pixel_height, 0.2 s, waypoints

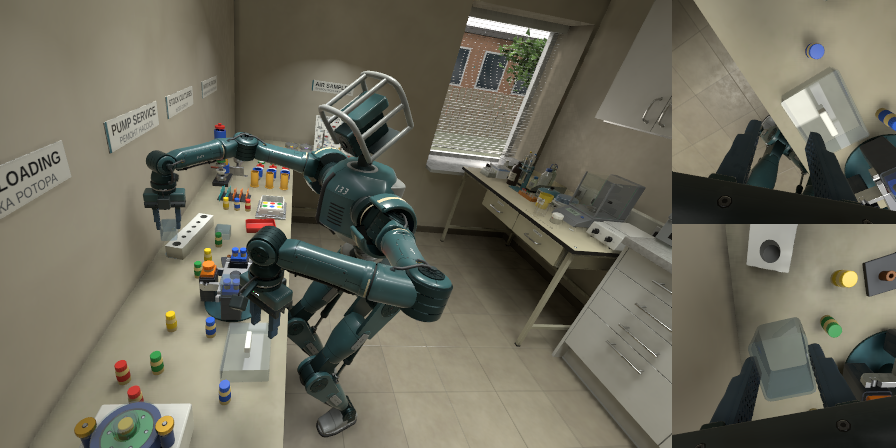R -461 570 902, 0 100 0, 95 0 32, 46. L -80 548 509, 1 100 1, -79 0 61, 44. Base. Camera 762, 7 48 88, 99 -14 0

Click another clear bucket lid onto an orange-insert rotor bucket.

R175224213500507500492 L263324214500500500500 B500500500
